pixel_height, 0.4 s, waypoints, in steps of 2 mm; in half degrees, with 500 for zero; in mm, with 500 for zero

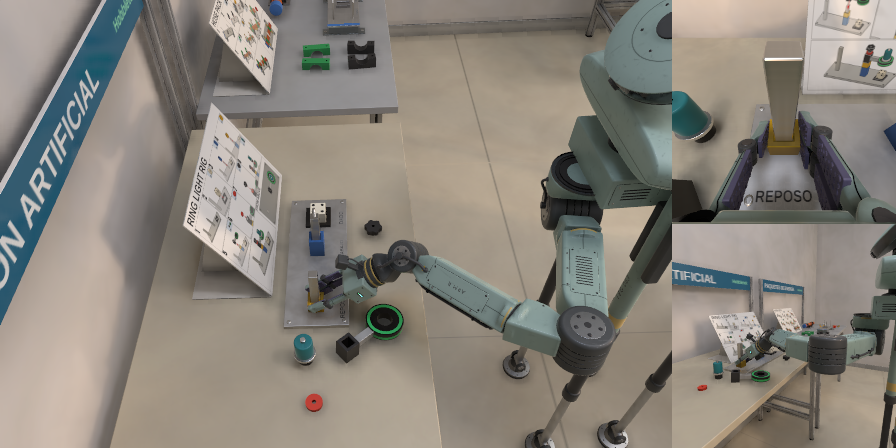R -89 1080 749, -82 58 0, 1 0 100, 35. Camera 1979, -3 74 67, 100 4 0

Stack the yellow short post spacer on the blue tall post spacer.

R312262512500500500465
